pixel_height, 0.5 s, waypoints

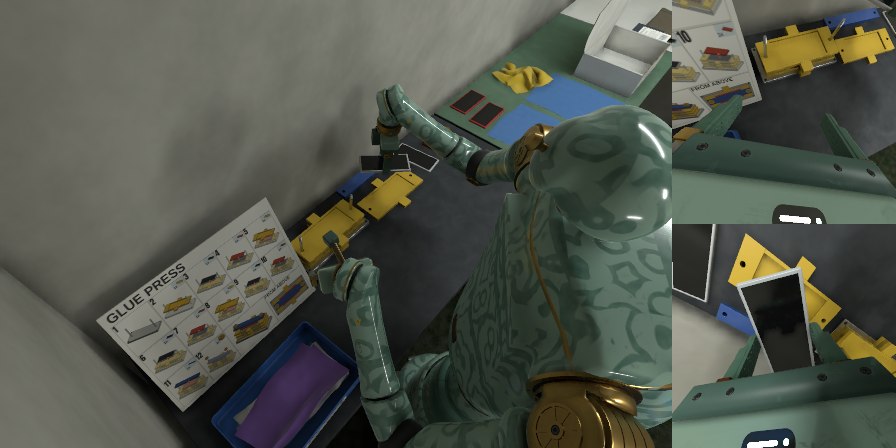R 142 859 880, 0 100 1, 4 1 -100, 69. L 4 810 481, -15 78 60, 96 -1 26, 110. Base. Camera 992, 0 80 60, 100 0 0

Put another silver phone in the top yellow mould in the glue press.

R340196139500446500480 L337269182 B500500500
